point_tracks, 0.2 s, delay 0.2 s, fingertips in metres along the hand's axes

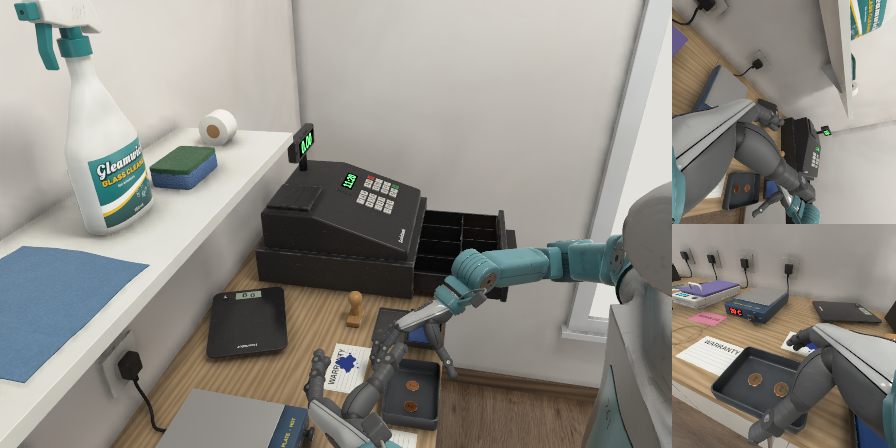R 141 273 931, -10 99 -11, -98 -7 20, 96, tips 15 -26 115, 21 113 121, 4 116 120. L 27 166 629, 30 -62 73, 81 -23 -53, 96, tips 15 12 123, 21 -106 124, 4 -106 125. Camera 747, -4 -87 -49
0: (415.6, 305.0, 0.944)
1: (442.4, 374.1, 0.919)
2: (379.6, 366.0, 0.942)
3 thumb: (0.015, -0.026, 0.115)
4 index: (0.021, 0.113, 0.121)
5 middle: (0.004, 0.116, 0.120)
10: (326.4, 445.1, 0.542)
11: (397.1, 351.2, 0.598)
12: (319.6, 359.1, 0.660)
13 thumb: (0.015, 0.012, 0.123)
14 index: (0.021, -0.106, 0.124)
15 middle: (0.004, -0.106, 0.125)

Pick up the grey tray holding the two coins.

0: (415.2, 314.9, 0.955)
1: (441.7, 383.5, 0.930)
2: (379.5, 375.2, 0.953)
3 thumb: (0.015, -0.019, 0.120)
4 index: (0.021, 0.103, 0.125)
5 middle: (0.004, 0.107, 0.125)
10: (326.3, 445.3, 0.543)
11: (397.0, 351.4, 0.599)
12: (319.6, 359.3, 0.661)
